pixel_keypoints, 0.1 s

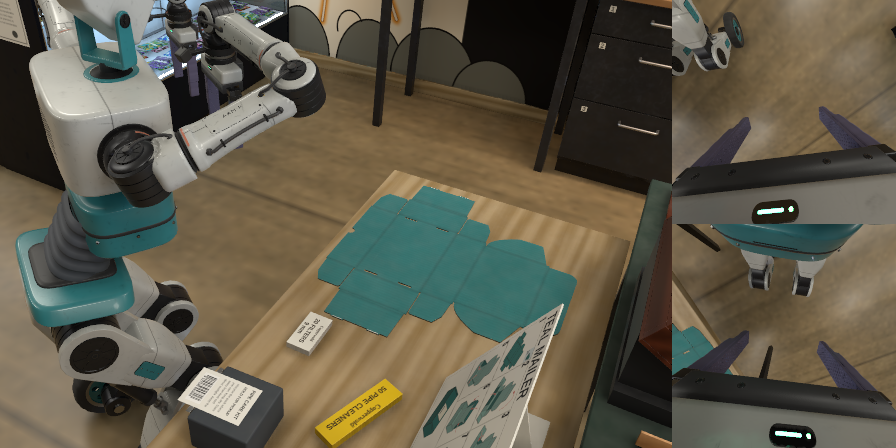R -250 -216 1479, -3 80 60, -48 -54 69, 128. L -428 -406 1859, -3 80 60, -48 -54 69, 128. Base. Camera 939, 4 -80 -60

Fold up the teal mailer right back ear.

R387284501402379500378337500 L346226500342272500359302500 B555500500
